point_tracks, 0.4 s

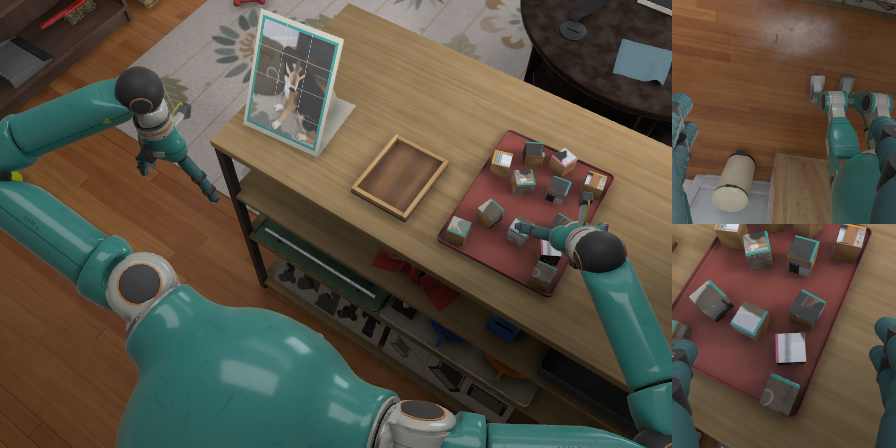R 422 11 1197, 10 -15 98, 99 8 -9, 126, tips 0 -75 146, 12 74 147, -12 74 147. L -288 -81 1176, 5 52 85, 87 39 -29, 126, tips 0 75 145, 12 -74 147, -12 -74 147. Base. Camera 1191, -5 -52 -85
0: (578.1, 240.2, 1.079)
1: (520.9, 226.2, 1.204)
2: (601.1, 232.1, 1.190)
3: (0.000, -0.075, 0.146)
4: (0.012, 0.074, 0.147)
5: (-0.012, 0.074, 0.147)
10: (159.8, 137.4, 1.074)
11: (210.7, 194.1, 1.155)
12: (146.7, 164.6, 1.197)
13: (0.000, 0.075, 0.145)
14: (0.012, -0.074, 0.147)
15: (-0.012, -0.074, 0.147)
base: (0.000, 0.000, 0.000)

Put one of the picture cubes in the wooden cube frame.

0: (567.8, 242.9, 1.129)
1: (520.2, 229.2, 1.253)
2: (585.2, 234.3, 1.240)
3: (0.000, -0.060, 0.145)
4: (0.012, 0.058, 0.146)
5: (-0.012, 0.058, 0.146)
10: (159.8, 137.4, 1.074)
11: (210.7, 194.0, 1.155)
12: (146.7, 164.6, 1.197)
